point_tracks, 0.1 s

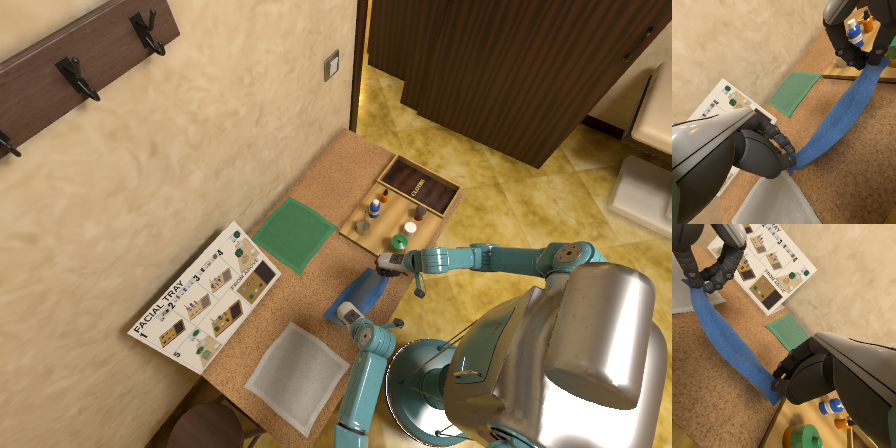R 161 157 1096, -1 46 89, -89 -40 20, 0, tips 17 41 123, 22 57 125, 4 57 125. L 41 290 1025, -1 47 88, 64 68 -36, 0, tips 17 -43 123, 22 -58 126, 3 -51 123. Base. Camera 1223, 1 -46 -89
0: (390.7, 258.2, 0.990)
1: (388.0, 273.5, 1.094)
2: (382.2, 270.8, 1.098)
3: (0.017, 0.041, 0.123)
4: (0.022, 0.057, 0.125)
5: (0.004, 0.057, 0.125)
10: (350.3, 309.8, 0.919)
11: (350.7, 322.3, 1.021)
12: (346.4, 317.1, 1.028)
13: (0.017, -0.043, 0.123)
14: (0.022, -0.058, 0.126)
15: (0.003, -0.051, 0.123)
base: (0.000, 0.000, 0.000)

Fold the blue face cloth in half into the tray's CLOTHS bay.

0: (390.9, 254.5, 0.972)
1: (388.2, 270.4, 1.076)
2: (382.3, 267.7, 1.080)
3: (0.021, 0.075, 0.104)
4: (0.019, 0.032, 0.113)
5: (0.005, 0.044, 0.119)
10: (349.4, 306.9, 0.900)
11: (349.9, 319.9, 1.003)
12: (345.5, 314.6, 1.010)
13: (0.020, -0.076, 0.103)
14: (0.019, -0.031, 0.113)
15: (0.004, -0.043, 0.118)
